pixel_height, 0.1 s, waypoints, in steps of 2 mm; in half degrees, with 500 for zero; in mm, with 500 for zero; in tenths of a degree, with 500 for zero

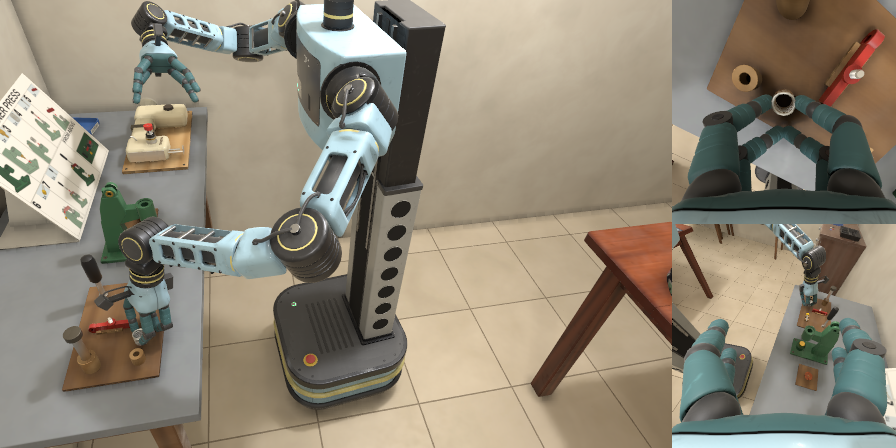R -377 472 981, 33 46 -82, -89 -15 -44, 112, tips 19 -66 131, 19 66 131, -19 66 131, -19 -66 131. L -346 765 530, -17 97 -16, -69 0 72, 19, tips 18 17 130, 19 -18 131, -19 -6 126, -19 5 126. Base. Camera 1574, 3 66 75, 100 -4 0

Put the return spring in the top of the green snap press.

R165092551500500500500 L147328405500501499485t500483493i500526488m500513494r500488494 B500500500
